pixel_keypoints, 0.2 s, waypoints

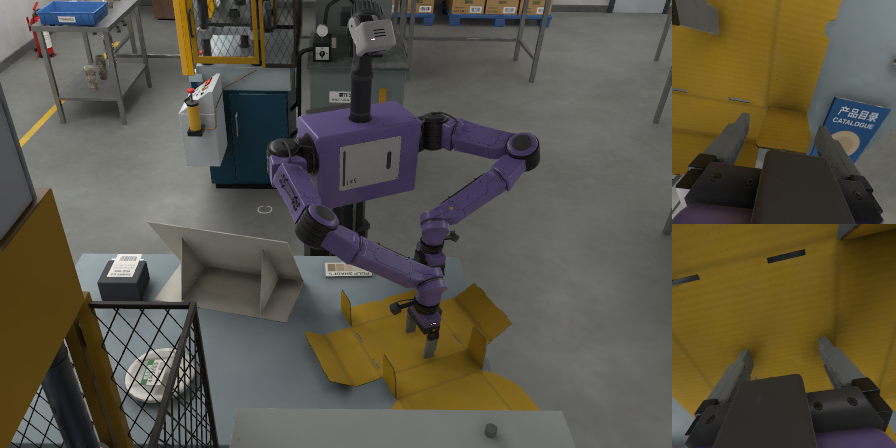R 236 329 1672, -5 83 55, 38 53 -76, 94. L 277 172 1804, -1 82 57, -38 -53 76, 94. Base. Camera 2047, 1 -83 -56

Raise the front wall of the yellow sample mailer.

R588628503573655503592696503 L595538495583568496601602496 B500500500
